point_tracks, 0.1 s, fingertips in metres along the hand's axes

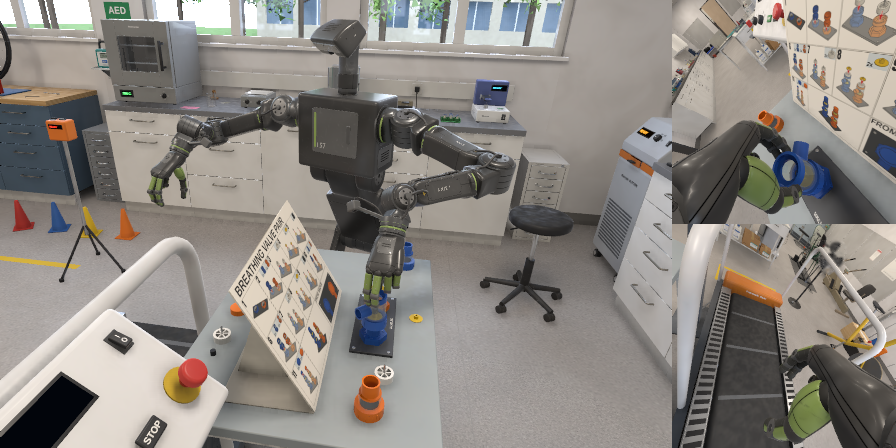R -501 -79 1334, -1 92 40, -62 31 -72, 64, tips 15 7 124, 24 86 126, 6 86 125, -10 41 66, -22 39 59. L 90 159 988, -1 90 44, 33 -41 85, 42, tips 16 -18 125, 24 -75 125, 6 -76 125, -10 -40 63, -21 -39 57. Base. Camera 692, 3 -90 -43
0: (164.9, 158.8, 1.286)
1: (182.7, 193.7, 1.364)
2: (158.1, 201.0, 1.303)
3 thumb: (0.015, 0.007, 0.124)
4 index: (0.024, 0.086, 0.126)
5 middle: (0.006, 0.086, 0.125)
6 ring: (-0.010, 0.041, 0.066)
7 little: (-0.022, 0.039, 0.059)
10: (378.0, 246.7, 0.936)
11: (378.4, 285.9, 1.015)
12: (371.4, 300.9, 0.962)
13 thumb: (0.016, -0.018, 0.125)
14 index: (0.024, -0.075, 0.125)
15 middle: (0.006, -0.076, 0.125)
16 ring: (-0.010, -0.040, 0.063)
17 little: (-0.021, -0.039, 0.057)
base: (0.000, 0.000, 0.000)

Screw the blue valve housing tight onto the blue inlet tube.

0: (164.7, 159.0, 1.285)
1: (182.5, 193.8, 1.363)
2: (158.0, 201.1, 1.303)
6 ring: (-0.010, 0.041, 0.065)
7 little: (-0.021, 0.039, 0.059)
10: (378.4, 247.1, 0.934)
11: (381.4, 289.1, 1.003)
12: (368.9, 298.2, 0.971)
13 thumb: (0.016, -0.036, 0.122)
14 index: (0.023, -0.066, 0.124)
15 middle: (0.006, -0.066, 0.123)
16 ring: (-0.010, -0.040, 0.061)
17 little: (-0.020, -0.039, 0.055)
